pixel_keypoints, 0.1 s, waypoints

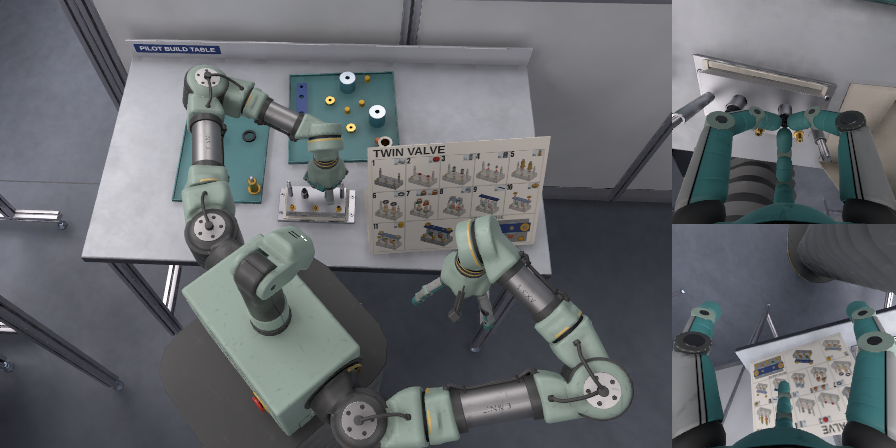R 240 137 1211, 2 46 89, -64 -68 36, 142, tips 0 -82 147, 71 41 147, -71 41 147. L -22 -84 1578, 1 46 89, 78 -56 28, 8, tips 0 13 132, 10 -6 133, -10 -5 132. Base. Camera 1436, -2 -45 -89

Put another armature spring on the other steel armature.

R630567500 L489413499498442501483458498t500512501i511493500m489493500 B500500500
